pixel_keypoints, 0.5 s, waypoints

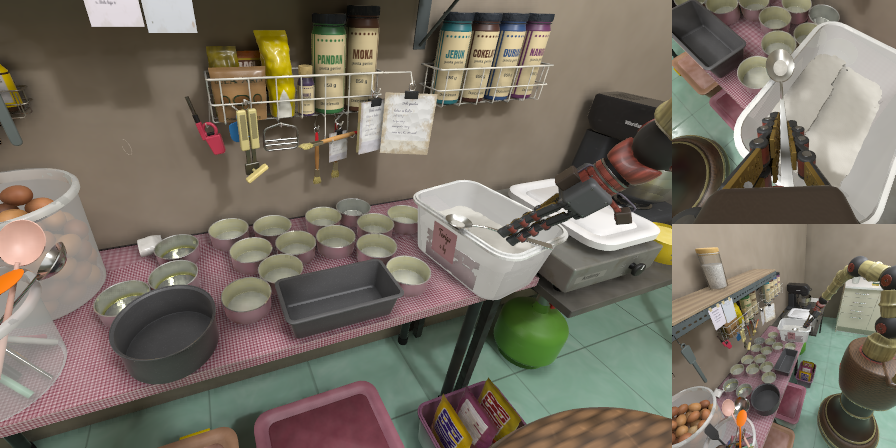R 372 15 737, -53 51 68, 41 -55 73, 9. Camera 1302, 2 -84 -54

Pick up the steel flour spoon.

R727413442684486459687479448
